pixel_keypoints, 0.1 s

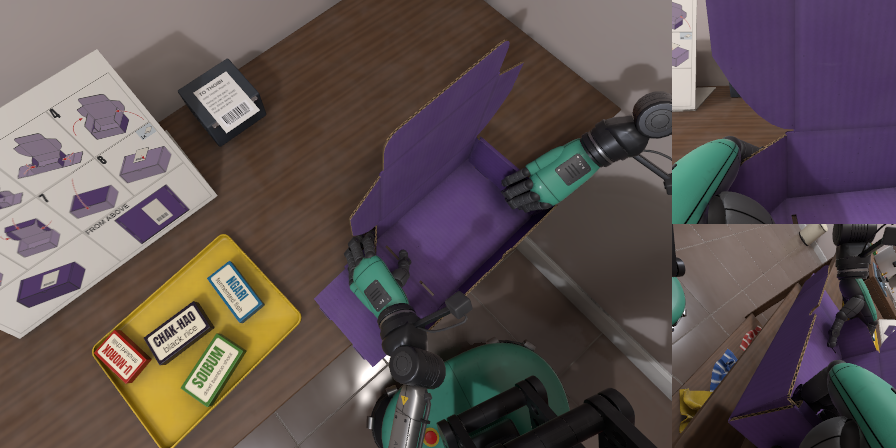R 340 -50 696, -14 11 98, -75 63 -18, 9, tips 13 35 123, 19 59 125, 4 60 125, -12 61 120, -27 63 109. L 92 49 689, 27 -36 89, 78 63 2, 49, tips 28 -23 125, 20 -86 126, 4 -88 125, -11 -92 121, -27 -94 107. Base. Camera 1449, -3 -31 -95

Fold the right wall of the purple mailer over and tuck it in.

R733434505690447505678466503t500495499i499506499m500506500r500507500l500505500 L538588517561554515538525514t489493497i500513498m500510499r498506500l500506502
